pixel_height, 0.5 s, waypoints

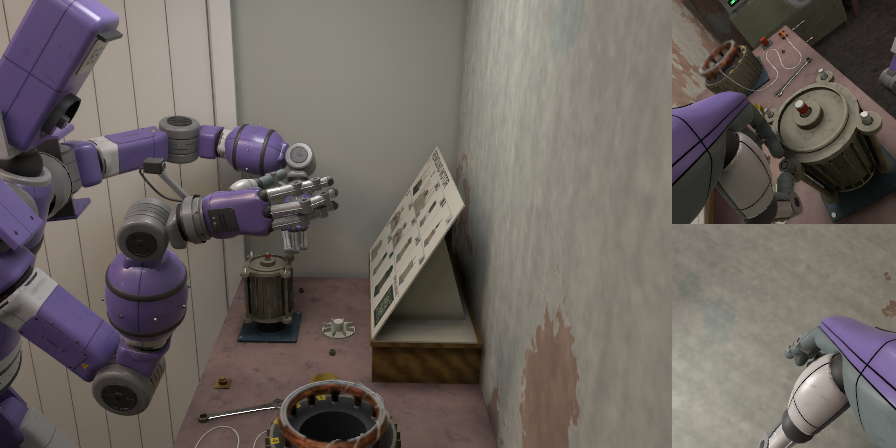R -49 258 861, 79 -18 59, 58 -10 -81, 96, tips 15 -12 123, 21 106 124, 4 106 125, -13 107 122. L -103 583 1359, 0 100 1, 5 -1 100, 9, tips 17 -30 106, 18 -64 108, 7 -44 73, -10 -40 65. Base. Camera 747, 0 35 94, 100 0 0

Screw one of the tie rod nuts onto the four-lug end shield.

R300180489500500500500t500500500 L290254165499393499500t500500500i500500500m500500501r500500501 B500500500
